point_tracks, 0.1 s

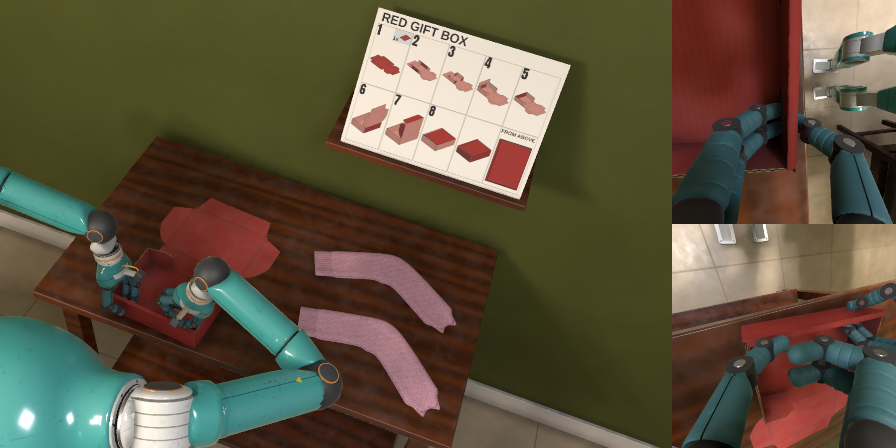R -346 214 1599, -44 49 76, -80 -60 -8, 0, tips 0 -3 147, 12 11 108, -12 12 108. L -489 188 1663, 4 78 62, -42 58 -70, 5, tips 0 15 145, 12 -8 146, -12 -7 146. Base. Camera 1455, 13 -66 -74
0: (194.7, 297.1, 1.508)
1: (182.8, 321.8, 1.600)
2: (175.5, 316.6, 1.598)
3: (0.000, -0.003, 0.147)
4: (0.012, 0.011, 0.108)
5: (-0.012, 0.012, 0.108)
10: (111.6, 265.9, 1.588)
11: (120.1, 308.1, 1.654)
12: (127.0, 301.0, 1.672)
13: (0.000, 0.015, 0.145)
14: (0.012, -0.008, 0.146)
15: (-0.012, -0.007, 0.146)
base: (0.000, 0.000, 0.000)

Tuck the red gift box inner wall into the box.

0: (192.7, 294.7, 1.506)
1: (185.8, 322.7, 1.597)
2: (178.0, 317.8, 1.597)
3: (0.000, -0.006, 0.149)
4: (0.012, 0.012, 0.108)
10: (111.5, 265.9, 1.589)
11: (120.8, 307.3, 1.656)
12: (126.2, 301.7, 1.670)
13: (0.000, 0.007, 0.142)
14: (0.012, 0.000, 0.143)
15: (-0.012, -0.002, 0.144)
